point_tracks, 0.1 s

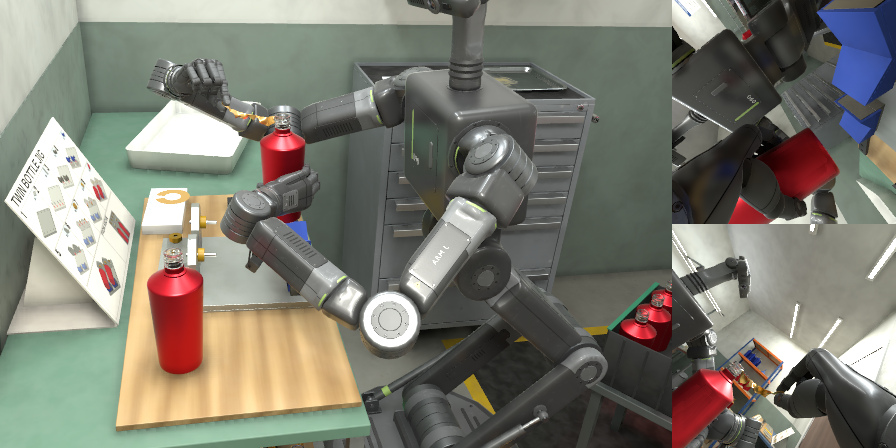R -215 -232 1289, 46 75 -48, 42 -66 -63, 0, tips 14 40 125, 16 54 126, 6 44 68, -10 41 61, -21 40 55. L -102 -76 1347, -25 -37 89, -97 6 -25, 70, tips 16 0 125, 21 -85 126, 4 -85 126, -12 -86 122, -27 -87 109. Base. Camera 762, 5 -89 -46
0: (199.8, 62.0, 1.347)
1: (221.0, 105.8, 1.295)
2: (224.3, 97.8, 1.283)
3: (0.014, 0.040, 0.125)
4: (0.016, 0.054, 0.126)
5: (0.006, 0.044, 0.068)
6: (-0.010, 0.041, 0.061)
7: (-0.021, 0.040, 0.055)
10: (295.9, 205.9, 1.240)
11: (261.4, 185.8, 1.336)
12: (305.8, 183.9, 1.358)
13: (0.016, 0.000, 0.125)
14: (0.021, -0.085, 0.126)
15: (0.004, -0.085, 0.126)
16: (-0.012, -0.086, 0.122)
17: (-0.027, -0.087, 0.109)
base: (0.000, 0.000, 0.000)

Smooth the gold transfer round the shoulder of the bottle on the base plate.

0: (200.6, 55.8, 1.340)
1: (221.9, 99.6, 1.289)
2: (225.2, 91.4, 1.276)
3: (0.015, 0.047, 0.123)
4: (0.017, 0.048, 0.124)
10: (296.0, 205.4, 1.240)
11: (265.3, 185.3, 1.337)
12: (302.3, 183.7, 1.356)
13: (0.013, -0.055, 0.114)
14: (0.021, -0.055, 0.120)
15: (0.005, -0.068, 0.122)
16: (-0.012, -0.077, 0.122)
17: (-0.027, -0.084, 0.110)
